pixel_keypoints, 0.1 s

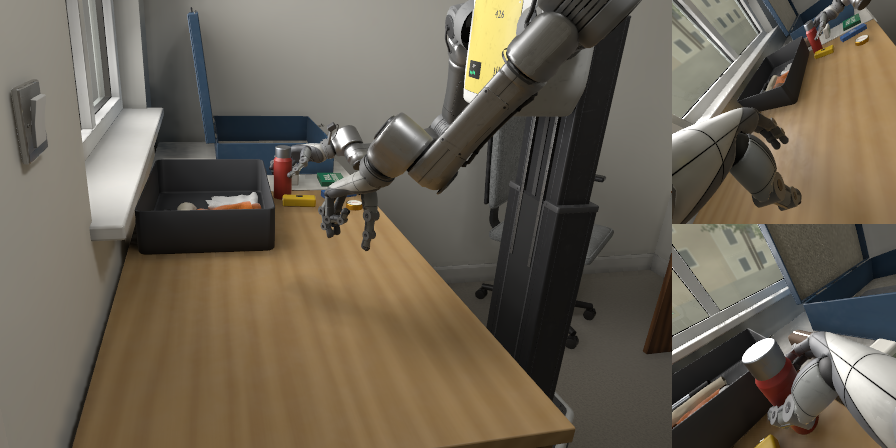R -165 -164 1691, -58 68 -45, -77 -26 58, 55, tips 13 15 134, 25 87 136, 7 85 135, -11 44 71. L 27 22 1051, -5 93 36, 74 27 -61, 69, tips 12 -8 134, 26 -93 135, 7 -94 136, -11 -44 71. Base. Camera 551, 5 -93 -36

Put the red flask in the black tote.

R469383500452422503439417497t500509499i500497500m500495499r500500499 L517426500532527498495505502t501500500i500500500m500500500r500500500 B500500500
